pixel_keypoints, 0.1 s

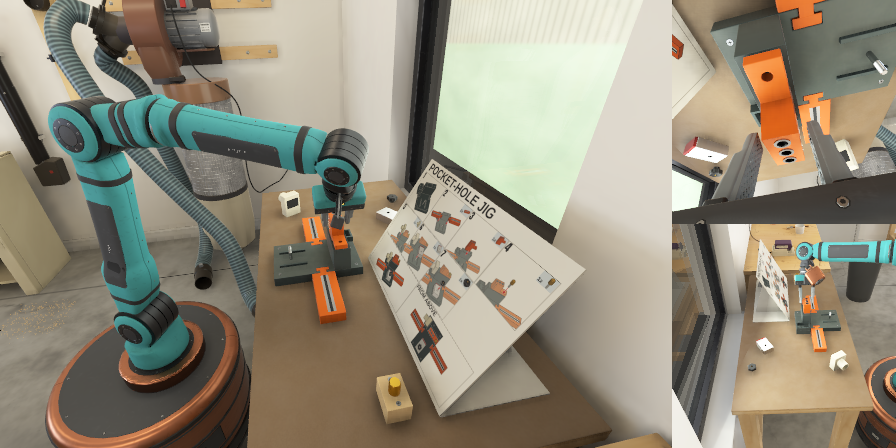R 1 -11 773, -5 49 87, -98 12 -13, 44. Camera 512, -4 -86 -50

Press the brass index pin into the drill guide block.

R503451430515494438488496443
